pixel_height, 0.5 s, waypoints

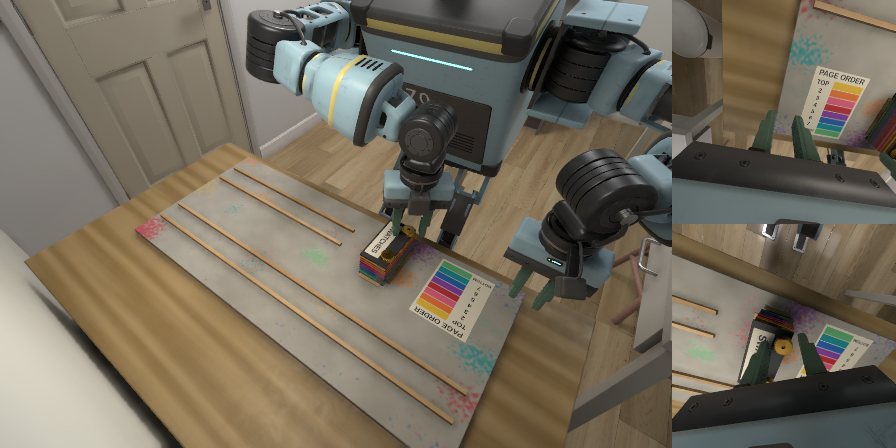R 131 477 449, 0 100 0, 100 0 -6, 39. L 286 458 288, -1 100 0, -79 -1 61, 24. Base. Camera 561, -1 72 70, 100 2 0

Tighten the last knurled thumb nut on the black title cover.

R408228084500374501500 B500500500
